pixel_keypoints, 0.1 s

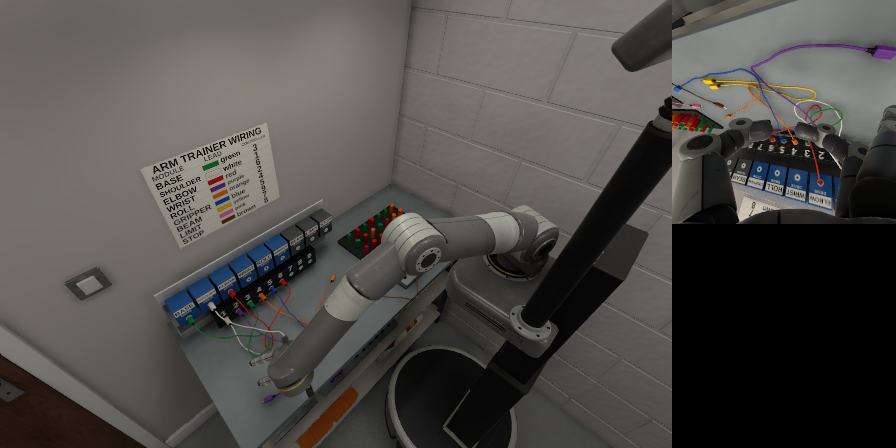R -125 396 981, -8 23 97, -89 41 -18, 26, tips 0 -26 158, 30 125 157, 0 24 160, -30 125 157. Base. Camera 1084, -2 -74 -67

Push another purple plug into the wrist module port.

R457699497461685497450697494t500500500i500500500m500500500r500501500 B500500500
